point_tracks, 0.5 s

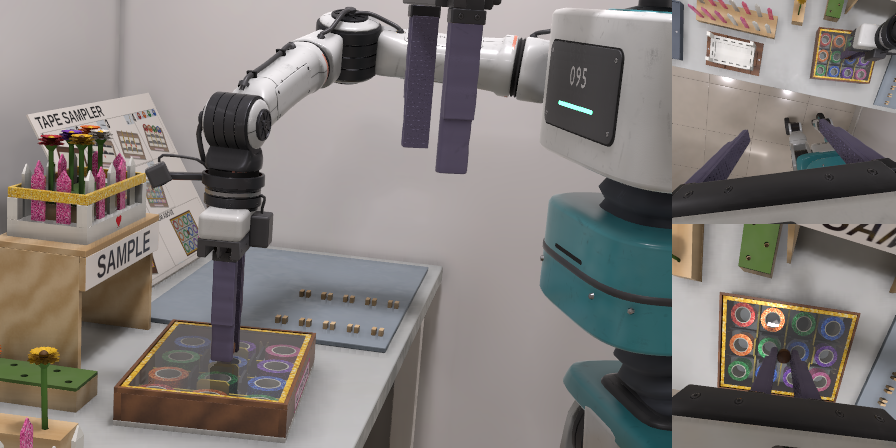R -127 140 1199, -7 98 21, 11 -20 97, 24. L 83 -68 903, -6 97 21, -14 -22 97, 128. Camera 458, 6 -97 -21
0: (229.4, 243.0, 1.174)
1: (220.4, 350.6, 1.178)
2: (228.5, 338.5, 1.221)
10: (443.6, 3.2, 0.877)
11: (413.6, 132.8, 0.975)
12: (452.5, 158.5, 0.832)

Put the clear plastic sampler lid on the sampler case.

0: (231.7, 221.6, 1.170)
1: (221.4, 331.7, 1.166)
2: (232.0, 316.6, 1.224)
10: (443.6, 3.1, 0.877)
11: (413.6, 132.7, 0.975)
12: (452.6, 158.4, 0.832)
